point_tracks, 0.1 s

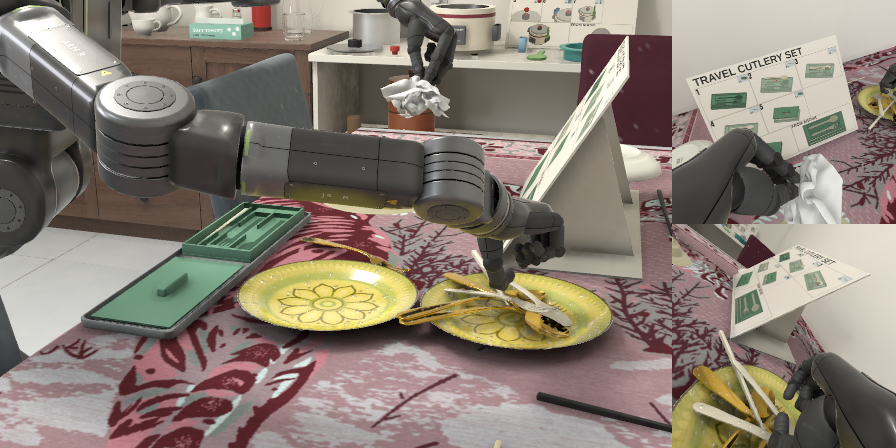R 214 62 1049, 23 83 51, 66 -51 55, 7, tips 17 31 106, 18 63 108, 6 44 74, -10 40 66, -21 39 59. L 146 -235 1453, -13 99 -9, -94 -10 32, 0, tips 17 -41 125, 26 -51 126, 8 -48 126, -10 -43 56, -22 -42 51. Base. Camera 1197, -1 -95 -32
0: (504.6, 189.1, 0.987)
1: (511.4, 282.3, 1.041)
2: (524.0, 269.8, 1.056)
3: (0.017, 0.031, 0.106)
4: (0.018, 0.063, 0.108)
5: (0.006, 0.044, 0.074)
6: (-0.010, 0.040, 0.066)
7: (-0.021, 0.039, 0.059)
10: (434.2, 7.1, 1.464)
11: (419.1, 78.1, 1.456)
12: (431.1, 78.6, 1.449)
13: (0.017, -0.041, 0.125)
14: (0.026, -0.051, 0.126)
15: (0.008, -0.048, 0.126)
16: (-0.010, -0.043, 0.056)
17: (-0.022, -0.042, 0.051)
base: (0.000, 0.000, 0.000)

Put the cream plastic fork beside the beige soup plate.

0: (495.3, 194.7, 0.980)
1: (501.9, 288.2, 1.034)
2: (514.0, 275.3, 1.049)
3: (0.017, 0.032, 0.106)
4: (0.017, 0.062, 0.108)
10: (434.1, 7.0, 1.464)
11: (419.0, 78.0, 1.456)
12: (431.0, 78.6, 1.449)
13: (0.017, -0.061, 0.118)
14: (0.021, -0.040, 0.122)
15: (0.005, -0.039, 0.121)
17: (-0.022, -0.042, 0.052)
